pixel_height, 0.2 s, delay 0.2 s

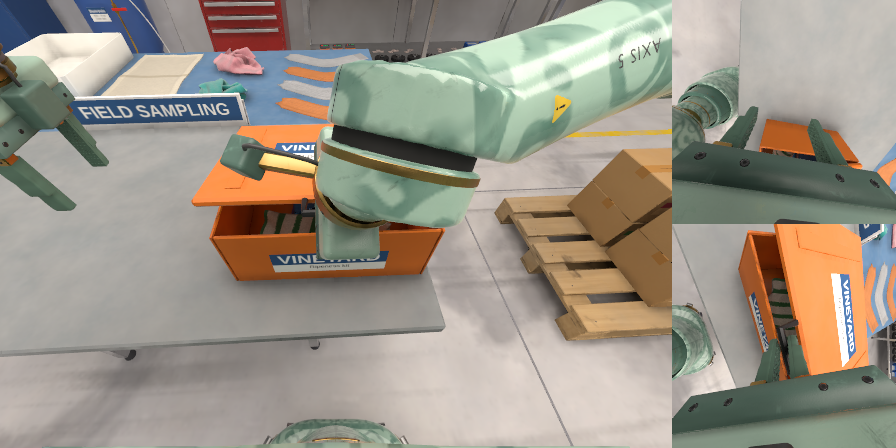R -15 253 217, -23 83 50, -3 -52 85, 13. L -328 227 255, 1 100 1, -3 -1 100, 70. Base. Head 0 52. Camera 469, 0 78 62, 100 0 0

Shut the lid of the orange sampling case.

R324228191496500500499 L077177241 B500500500
